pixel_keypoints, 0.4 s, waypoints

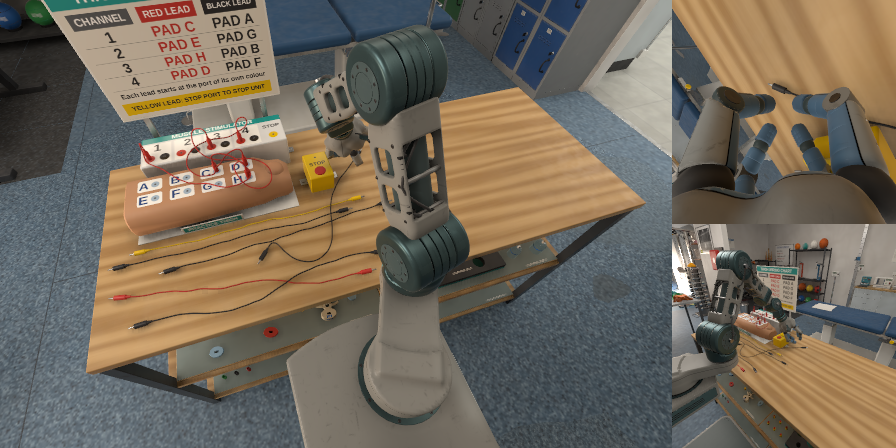R 43 -222 909, 19 5 98, -87 47 15, 35, tips 0 -27 157, 27 0 158, 0 27 157, -27 0 158. Base. Head -18 56. Camera 1526, 0 -56 -83

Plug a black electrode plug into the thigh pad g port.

R512386578529374553512391569t500499501i500500500m500500500r499500500 B500500500 E501500
